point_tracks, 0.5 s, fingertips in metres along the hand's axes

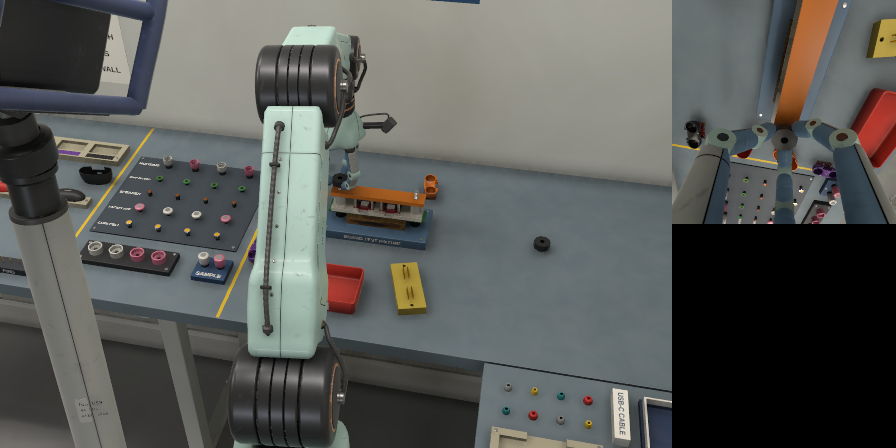R 7 -85 1477, 3 76 65, -49 58 -65, 22, tips 0 -19 145, 18 9 145, -16 10 145. Base. Camera 1002, -2 -76 -65
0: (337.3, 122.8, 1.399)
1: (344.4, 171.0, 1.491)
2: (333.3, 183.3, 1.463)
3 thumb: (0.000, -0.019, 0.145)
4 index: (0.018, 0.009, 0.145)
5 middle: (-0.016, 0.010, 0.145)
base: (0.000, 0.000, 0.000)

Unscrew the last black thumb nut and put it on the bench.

0: (337.4, 121.2, 1.396)
1: (341.2, 171.4, 1.484)
2: (336.5, 180.0, 1.464)
3 thumb: (0.000, 0.003, 0.134)
4 index: (-0.013, -0.006, 0.124)
5 middle: (0.012, -0.004, 0.125)
